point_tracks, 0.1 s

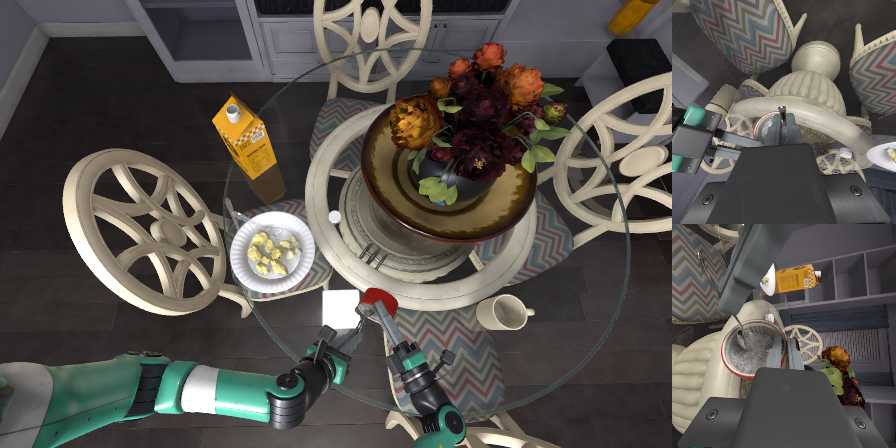R 98 191 665, -43 -76 48, 14 -58 -80, 7. L 44 260 676, 51 -9 86, -85 -23 48, 7. Base. Head 42 69. Camera 801, 0 -36 -93
0: (406.7, 358.9, 0.607)
1: (376.4, 308.8, 0.676)
2: (379.5, 304.6, 0.654)
10: (326.4, 361.0, 0.573)
11: (348.9, 332.9, 0.682)
12: (359.0, 337.6, 0.669)
base: (0.000, 0.000, 0.000)
head: (0.732, 1.200)

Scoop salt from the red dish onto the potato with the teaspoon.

0: (407.7, 357.8, 0.603)
1: (377.4, 307.3, 0.670)
2: (379.7, 304.0, 0.655)
10: (330.7, 367.3, 0.568)
11: (348.5, 332.2, 0.679)
12: (357.7, 337.6, 0.671)
